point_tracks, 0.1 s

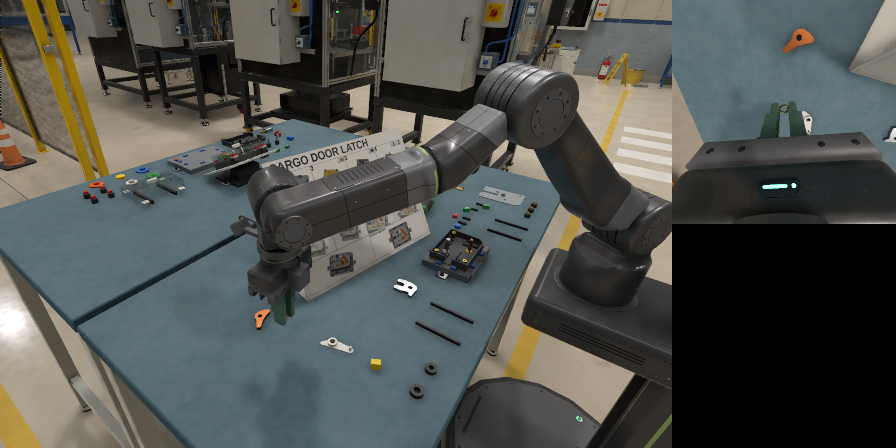R -89 154 647, -2 86 51, 49 -44 75, 13. Base. Camera 553, 2 -86 -52
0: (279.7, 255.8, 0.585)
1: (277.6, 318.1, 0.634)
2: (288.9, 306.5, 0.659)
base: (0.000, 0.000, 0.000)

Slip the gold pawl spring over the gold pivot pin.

0: (312.6, 241.8, 0.613)
1: (309.9, 300.0, 0.668)
2: (316.3, 293.8, 0.682)
